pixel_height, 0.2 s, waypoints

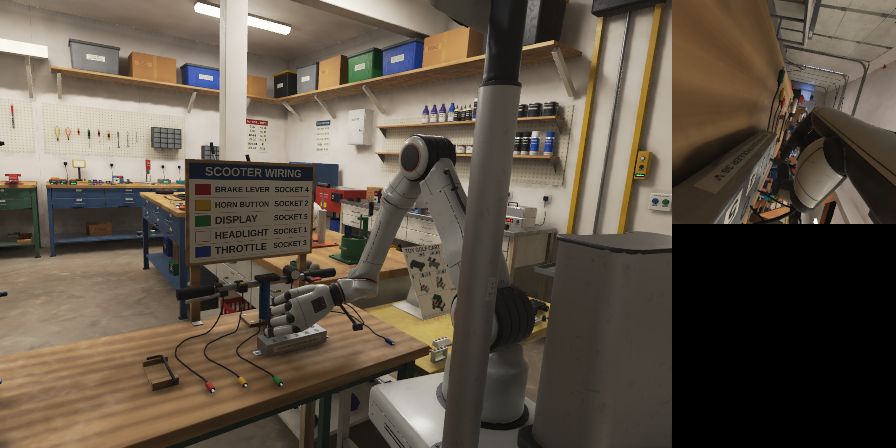R -164 462 1021, -85 43 29, -35 -5 -94, 0, tips 23 50 155, 26 77 158, 9 64 90, -15 60 80, -31 59 73. Camera 522, 1 16 99, 100 -5 0

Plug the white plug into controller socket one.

R267328057500500500500t503520490i504480487m500500500r500500499l500500500
